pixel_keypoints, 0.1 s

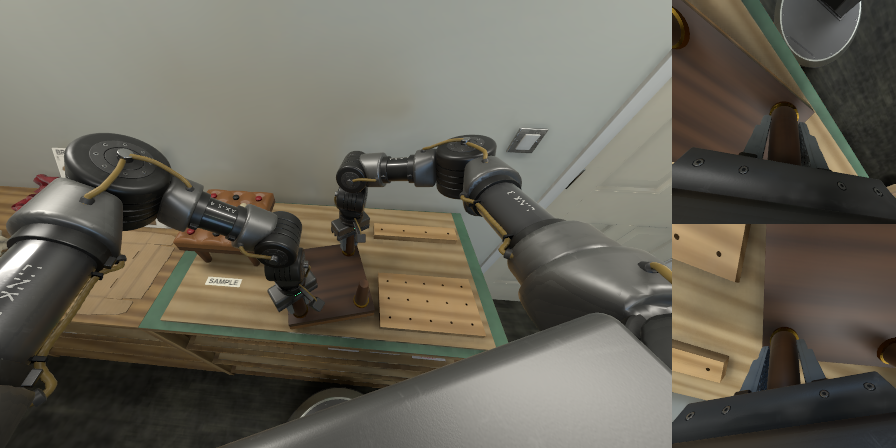R 44 66 778, 0 66 75, -88 36 -31, 36. L -104 221 643, 0 66 75, -81 44 -39, 36. Base. Head -16 49. Camera 742, 0 -66 -75

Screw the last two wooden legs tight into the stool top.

R514492499521526493502530507 L455589499450624506473613492 B500500500
